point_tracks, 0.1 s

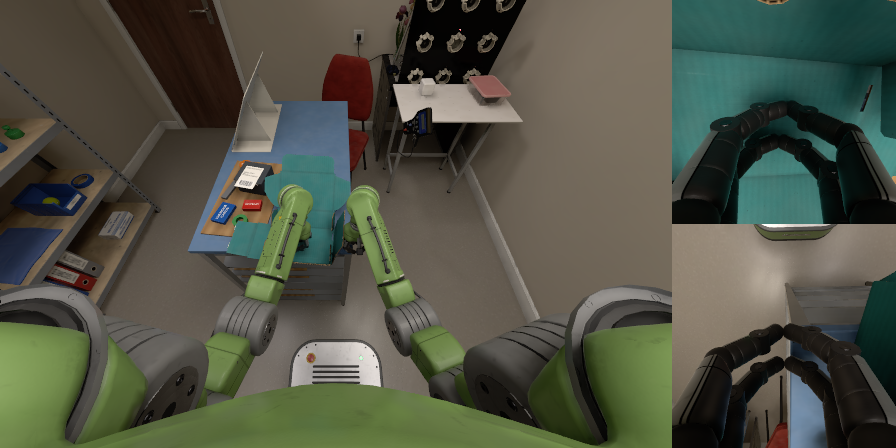R 70 80 794, -1 54 84, -100 0 -1, 0, tips 19 -7 146, 18 7 147, -18 7 147, -18 -8 147. L -142 73 806, -13 53 84, -99 -8 -11, 0, tips 18 7 146, 18 -3 145, -18 -10 144, -18 0 143. Base. Head 0 57. Camera 1574, 0 -54 -84
0: (357.8, 228.0, 0.692)
1: (357.5, 245.6, 0.794)
2: (351.9, 245.6, 0.793)
3: (0.019, -0.007, 0.146)
4: (0.018, 0.007, 0.147)
5: (-0.018, 0.007, 0.147)
6: (-0.018, -0.008, 0.147)
10: (295.1, 226.0, 0.705)
11: (292.8, 243.1, 0.804)
12: (298.4, 243.5, 0.807)
13: (0.018, 0.007, 0.146)
14: (0.018, -0.003, 0.145)
15: (-0.018, -0.010, 0.144)
16: (-0.018, 0.000, 0.143)
base: (0.000, 0.000, 0.000)
head: (0.002, 0.998)

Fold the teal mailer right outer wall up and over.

0: (357.5, 228.1, 0.693)
1: (357.5, 245.7, 0.794)
2: (351.9, 245.7, 0.794)
3: (0.019, 0.014, 0.133)
4: (0.018, -0.025, 0.126)
5: (-0.018, -0.024, 0.126)
6: (-0.018, 0.023, 0.127)
10: (294.6, 227.2, 0.707)
11: (292.3, 244.2, 0.806)
12: (298.0, 244.6, 0.808)
13: (0.018, 0.006, 0.147)
14: (0.018, -0.005, 0.146)
15: (-0.018, -0.014, 0.147)
16: (-0.018, 0.006, 0.147)
base: (0.000, 0.000, 0.001)
